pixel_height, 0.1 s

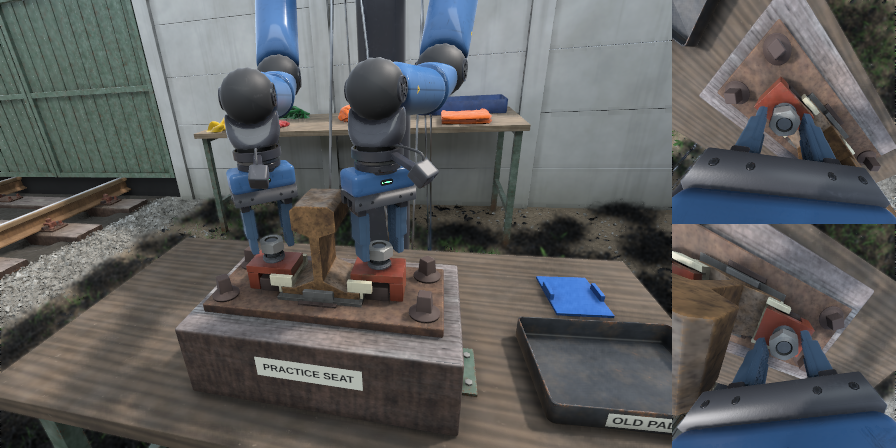R -124 262 550, 1 100 0, -93 0 -37, 47. L 47 262 505, 0 100 0, -93 0 -38, 47. Base. Camera 486, -3 40 92, 100 7 0

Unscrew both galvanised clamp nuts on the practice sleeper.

R270239225500513500460 L379245225500513500460 B500500500
